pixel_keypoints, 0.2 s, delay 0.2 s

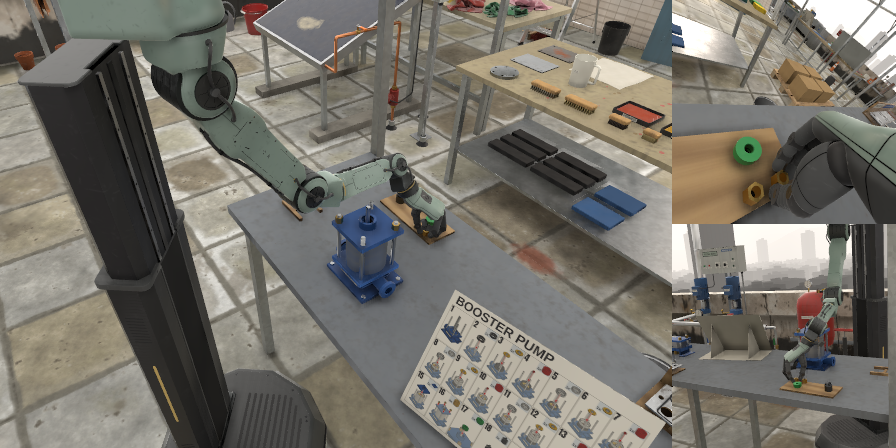R 286 19 1546, 0 76 66, 95 20 -22, 16, tips 19 38 149, 31 73 150, 8 73 150, -13 48 80. Base. Camera 1049, 0 -76 -65

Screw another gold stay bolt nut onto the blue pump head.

R593463500585507499591508501t501507498i499495498m500495498r500500497 B500500500
